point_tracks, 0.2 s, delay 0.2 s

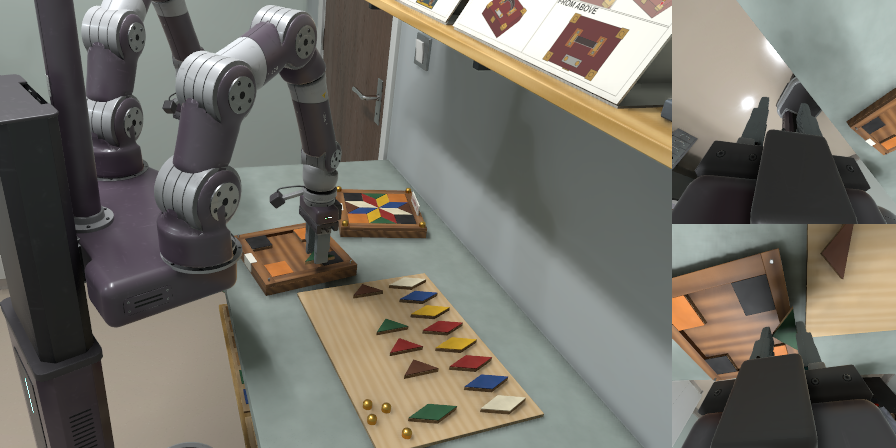R -41 60 1306, -6 88 47, 42 45 -79, 34. L -355 -192 1551, -5 87 49, 82 32 -48, 42. Base. Camera 756, 6 -88 -48
0: (318.2, 200.8, 1.250)
1: (310.8, 245.3, 1.328)
2: (320.9, 257.6, 1.285)
10: (191.5, 100.7, 1.492)
11: (203.2, 150.0, 1.536)
12: (185.8, 143.7, 1.565)
base: (0.000, 0.000, 0.000)

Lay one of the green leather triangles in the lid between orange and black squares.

0: (307.2, 203.6, 1.273)
1: (300.2, 247.5, 1.349)
2: (309.6, 258.6, 1.312)
10: (191.5, 100.8, 1.492)
11: (203.2, 150.0, 1.536)
12: (185.8, 143.7, 1.566)
